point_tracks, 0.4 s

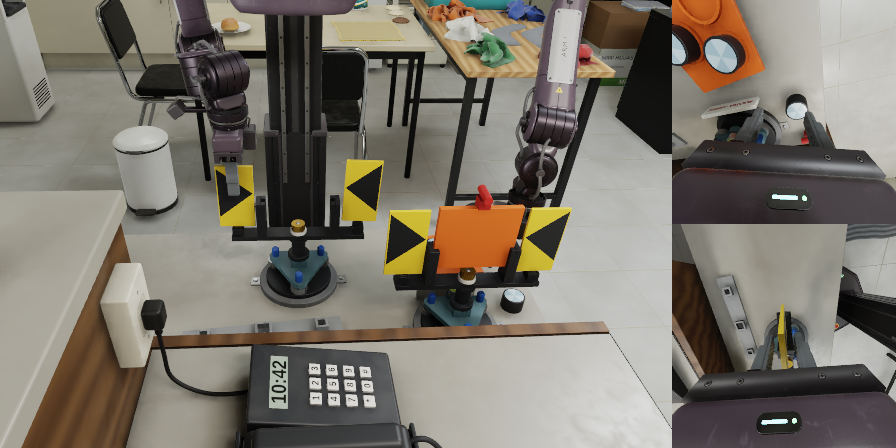R -188 -75 989, -3 81 59, -7 -59 81, 28. L 344 81 1069, -11 90 42, 96 20 -19, 58. Base. Camera 764, 3 -81 -58
0: (227.8, 122.8, 0.919)
1: (232.4, 189.4, 0.970)
2: (234.5, 175.8, 1.009)
10: (522.4, 208.8, 1.018)
11: (527.1, 267.7, 1.062)
12: (487.1, 259.2, 1.076)
base: (0.000, 0.000, 0.000)

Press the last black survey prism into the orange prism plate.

0: (227.8, 123.0, 0.919)
1: (232.5, 189.6, 0.970)
2: (234.6, 175.9, 1.009)
10: (534.5, 225.7, 1.016)
11: (538.2, 287.3, 1.048)
12: (498.1, 275.2, 1.074)
